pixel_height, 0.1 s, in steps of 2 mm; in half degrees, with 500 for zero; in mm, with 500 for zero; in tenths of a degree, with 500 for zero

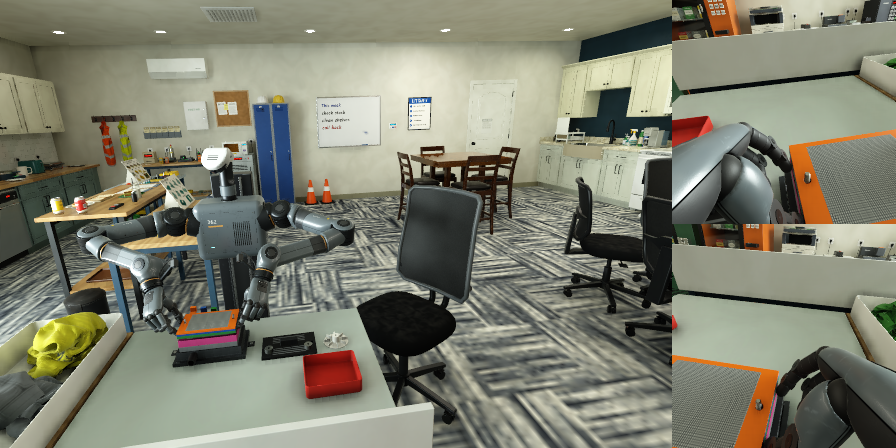R -516 594 958, 52 85 5, -2 7 -100, 27, tips 15 17 123, 26 77 125, 6 44 75, -13 40 67. L -319 595 990, -50 86 -12, -31 -5 95, 26, tips 15 -18 123, 26 -77 125, 6 -44 75, -13 -40 67. Base. Camera 1491, -1 28 96, 100 4 0

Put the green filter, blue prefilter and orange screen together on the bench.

R180323450499497497501t509498501i500498500m500499500r500500500 L237317450499503502502t509504501i500502500m500500500r500500500
